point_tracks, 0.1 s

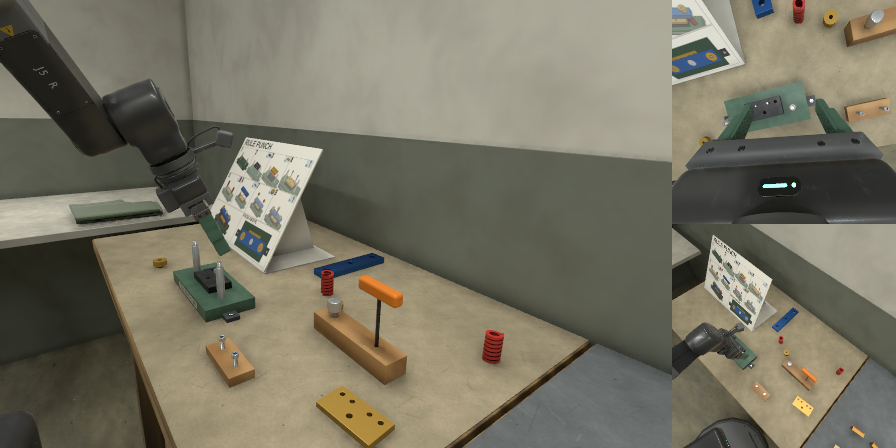R -207 21 664, 31 81 49, 46 33 -83, 90. Base. Camera 342, 2 -96 -28
0: (179.5, 173.9, 0.605)
1: (208.9, 224.4, 0.709)
2: (221.6, 247.0, 0.618)
base: (0.000, 0.000, 0.000)

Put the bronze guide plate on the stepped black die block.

0: (198.6, 180.9, 0.568)
1: (229.3, 233.3, 0.672)
2: (232.0, 263.9, 0.575)
